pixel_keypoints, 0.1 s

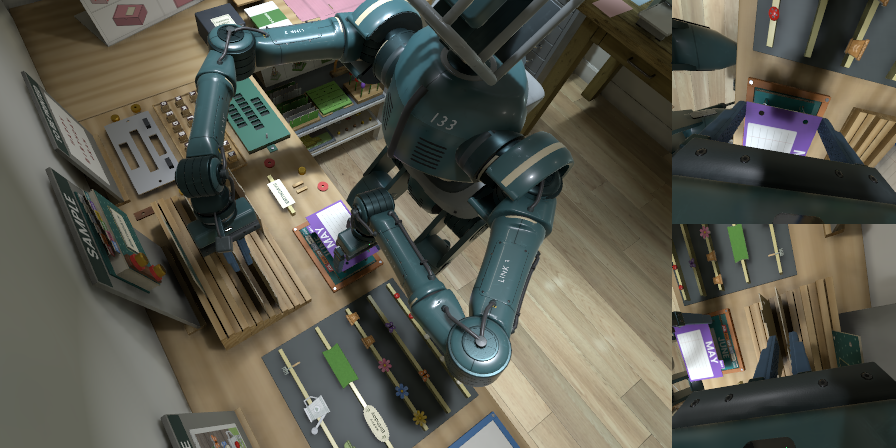R -182 71 817, 14 70 70, -84 46 -29, 16. L 51 71 960, -9 49 87, -83 44 -33, 100. Base. Camera 936, 9 -49 -87

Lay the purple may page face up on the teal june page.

R386493519414552517397565517 L529511509500566509540531506 B500500500
